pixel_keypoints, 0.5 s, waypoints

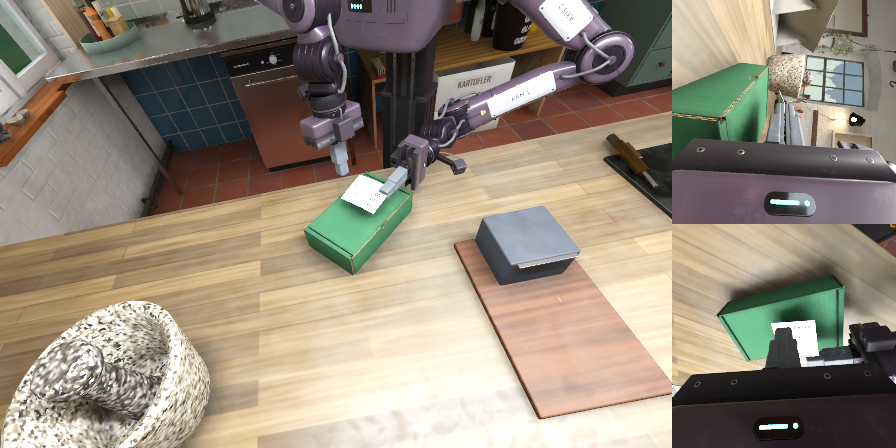R 12 -116 645, 20 75 63, 78 -51 37, 0. L 104 -69 643, -64 67 -37, -15 -59 -79, 0. Base. Camera 566, -13 -63 -76

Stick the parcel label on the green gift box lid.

R496339505504424505511417504 L579400505
